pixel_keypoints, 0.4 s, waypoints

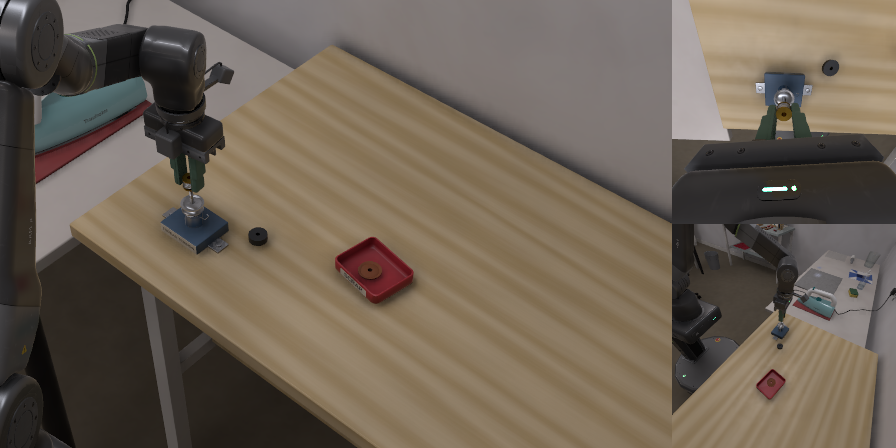R -218 -67 1667, -1 71 71, 84 39 -38, 21. Camera 1254, 1 -70 -71

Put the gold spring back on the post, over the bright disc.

R348344503349433500359440505
